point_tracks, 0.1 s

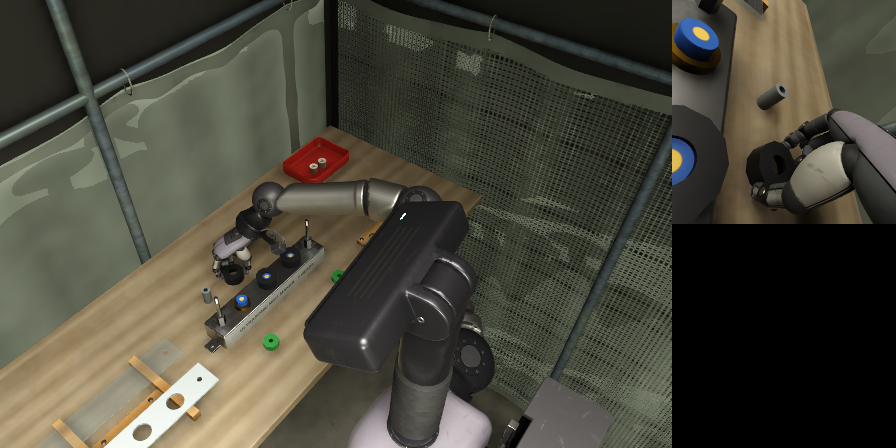R -218 103 1256, 1 71 71, -97 19 -17, 23, tips 13 15 105, 12 64 105, 5 37 59, -8 34 52. Base. Camera 977, -1 -71 -71
0: (224.4, 232.3, 1.171)
1: (242.6, 269.6, 1.259)
2: (222.3, 273.7, 1.252)
3: (0.013, 0.015, 0.105)
4: (0.012, 0.064, 0.105)
5: (0.005, 0.037, 0.059)
6: (-0.008, 0.034, 0.052)
base: (0.000, 0.000, 0.000)

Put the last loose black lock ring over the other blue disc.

0: (222.9, 224.6, 1.144)
1: (237.5, 262.6, 1.234)
2: (224.9, 268.1, 1.224)
3: (0.014, 0.033, 0.101)
4: (0.014, 0.047, 0.101)
5: (0.005, 0.037, 0.057)
6: (-0.008, 0.034, 0.051)
